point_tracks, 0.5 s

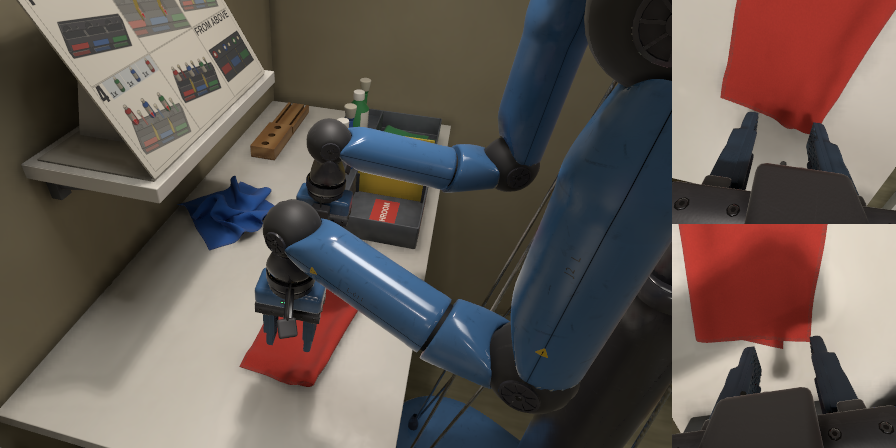R -29 42 947, -8 80 60, -98 -18 11, 48. L -72 177 773, -7 77 64, 98 17 -9, 48. Base. Camera 704, 3 -79 -62
0: (324.1, 192.7, 0.875)
1: (337.3, 247.9, 0.943)
2: (303.0, 241.4, 0.951)
10: (290.3, 283.2, 0.696)
11: (310.2, 339.9, 0.770)
12: (268.2, 331.9, 0.776)
base: (0.000, 0.000, 0.000)

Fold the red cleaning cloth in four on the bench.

0: (315.8, 211.6, 0.911)
1: (329.8, 263.9, 0.976)
2: (301.4, 255.7, 0.993)
10: (254.8, 297.3, 0.737)
11: (276.6, 352.4, 0.805)
12: (243.8, 343.0, 0.818)
